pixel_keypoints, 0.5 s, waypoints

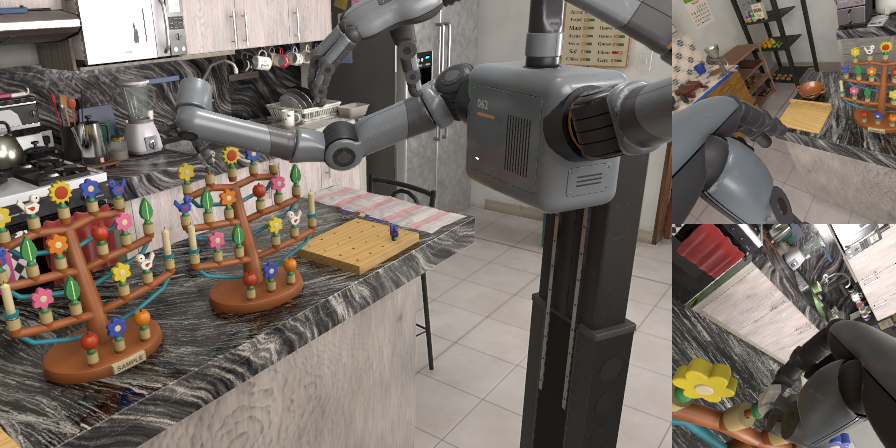R -322 -168 1548, 24 78 58, -42 -45 79, 4, tips 18 32 124, 25 60 125, 6 44 67, -13 41 60. L 38 -167 743, -7 77 63, 99 0 11, 96, tips 17 13 122, 29 -106 123, 6 -107 125, -18 -107 121. Base. Camera 743, -3 -94 -35

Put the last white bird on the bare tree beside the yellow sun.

R354343502373408504371405500t500507498i499493498m500500500r500500500 L542145500 B500500500
